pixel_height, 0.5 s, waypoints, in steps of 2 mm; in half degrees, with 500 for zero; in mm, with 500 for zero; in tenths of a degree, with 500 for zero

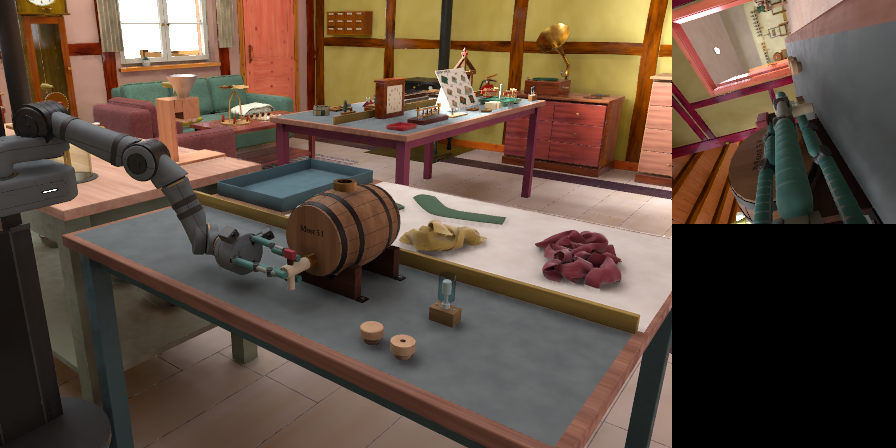R -99 503 1160, 76 0 -65, -31 88 -36, 40. Base. Camera 1382, 0 32 95, 100 0 0

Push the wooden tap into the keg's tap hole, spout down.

R296266440498498501491 B500500500
